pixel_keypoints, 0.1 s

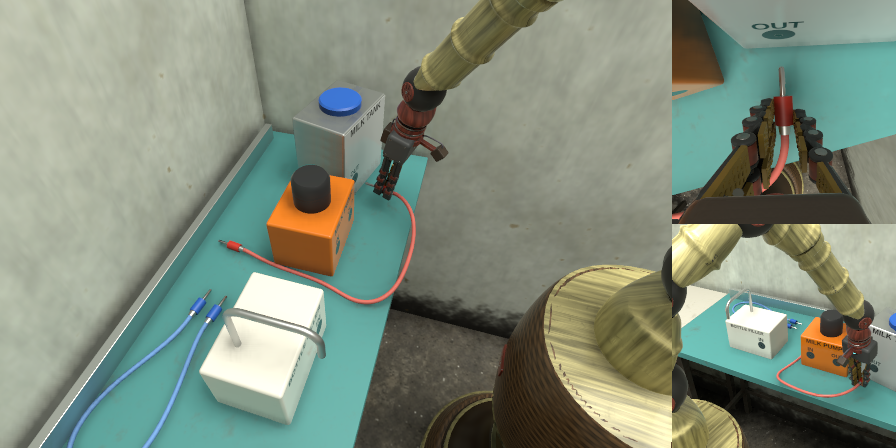R 121 -90 996, -16 59 80, 52 -63 57, 19. Base. Camera 749, -2 -68 -74

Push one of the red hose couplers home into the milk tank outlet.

R562387501547446506551439495 B500500500
